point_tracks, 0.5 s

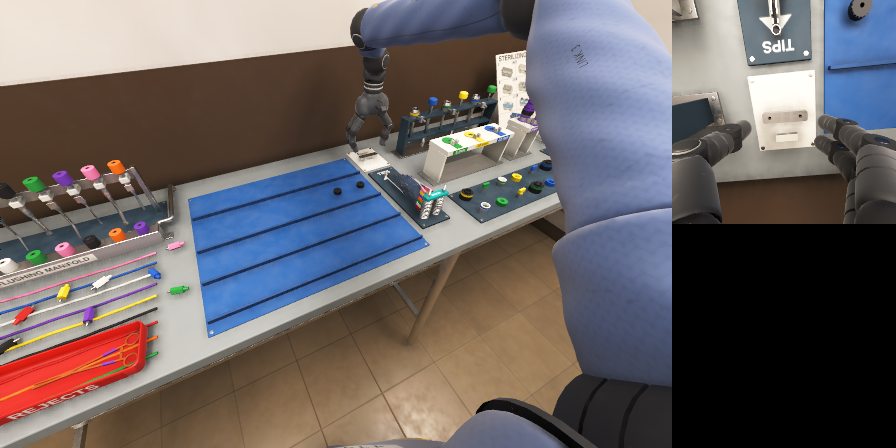R 118 -294 974, 1 72 70, -96 21 -20, 86, tips 0 -55 176, 15 54 178, -15 53 178. Base. Head -14 44. Camera 537, 0 -71 -70
0: (370.6, 108.2, 0.890)
1: (381.2, 139.7, 0.984)
2: (354.0, 144.0, 0.963)
3: (0.000, -0.055, 0.176)
4: (0.015, 0.054, 0.178)
5: (-0.015, 0.053, 0.178)
base: (0.000, 0.000, 0.000)
head: (-0.246, 0.770)

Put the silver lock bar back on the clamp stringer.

0: (370.6, 111.0, 0.896)
1: (381.1, 141.9, 0.991)
2: (354.0, 146.2, 0.970)
base: (0.000, 0.000, 0.001)
head: (-0.244, 0.771)
